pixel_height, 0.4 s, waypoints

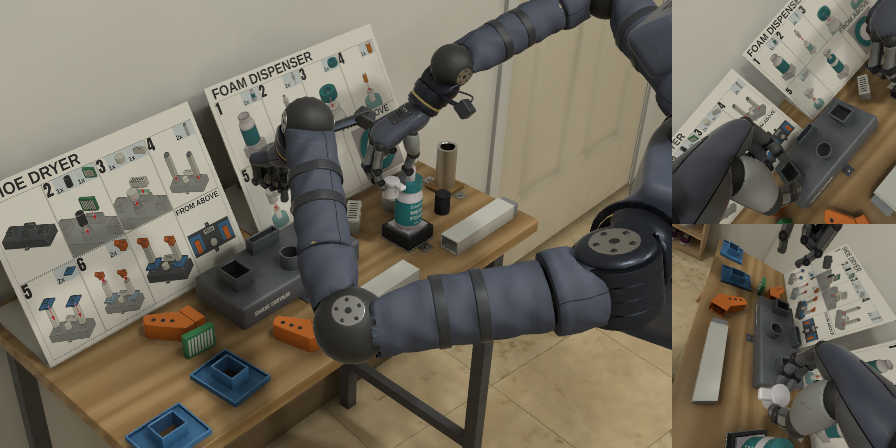R 98 958 1501, 0 100 0, -95 0 -31, 21, tips 15 29 124, 23 65 125, 6 65 125, -11 43 56, -22 42 51. L -73 894 1338, 0 100 0, 46 0 -89, 13, tips 15 -27 124, 15 -66 126, 7 -43 74, -10 -40 66, -22 -39 60. Camera 1128, 0 57 82, 100 0 0

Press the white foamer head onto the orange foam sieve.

R394171179500465500486t501517495i499491497m500491497r500500500l501500500 L288200234500500500499t500500500i500500500m500500500r500500500l500500500
